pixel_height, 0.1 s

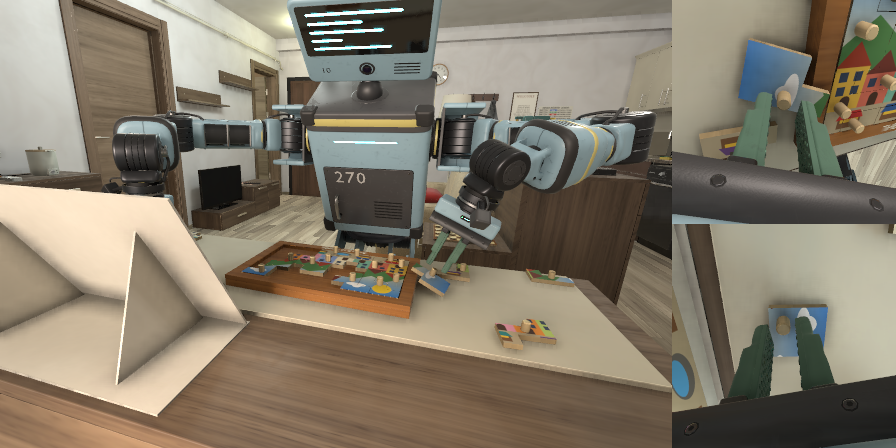R -363 244 607, -1 100 1, 6 0 100, 20. L 207 234 587, -32 93 19, -82 -38 44, 21. Base. Camera 296, 0 26 96, 100 -2 0

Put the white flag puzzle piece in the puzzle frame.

R153257052 L438262060499500500500 B500500500
